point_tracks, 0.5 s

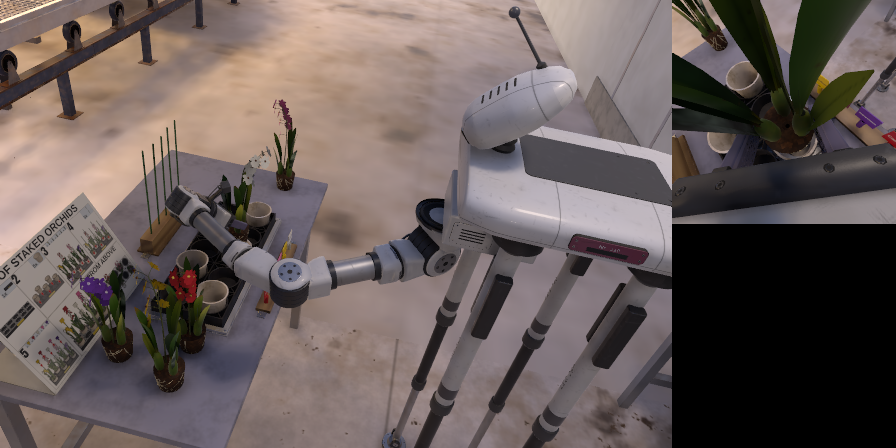R -292 -11 1475, 42 20 89, 75 48 -46, 58. Base. Camera 1107, 13 -78 -61
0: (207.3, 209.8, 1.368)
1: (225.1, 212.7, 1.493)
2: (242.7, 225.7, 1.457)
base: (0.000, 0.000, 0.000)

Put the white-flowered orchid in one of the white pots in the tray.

0: (208.9, 228.1, 1.406)
1: (227.2, 229.8, 1.528)
2: (242.4, 241.3, 1.497)
